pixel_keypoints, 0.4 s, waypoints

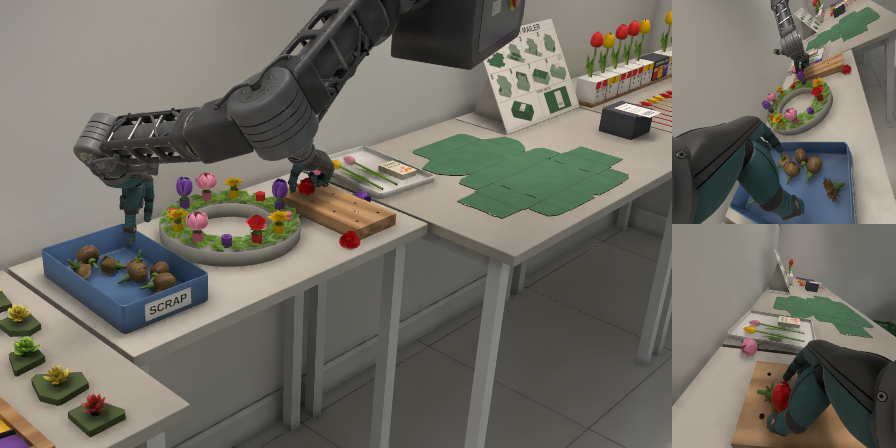R -70 -92 2102, -27 66 70, 85 -19 50, 35, tips 15 13 124, 15 81 125, 6 44 74, -10 40 66. L -352 2 1604, -4 90 43, -13 42 -90, 48, tips 15 -4 124, 15 -89 125, 6 -44 74, -10 -41 66. Base. Camera 866, 4 -90 -43

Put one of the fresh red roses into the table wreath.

R483386500462443501479439499t500505500i500496500m500500499r500500499 L301408500299512502310490498t500500500i500499501m500500500r500500500 B500500500
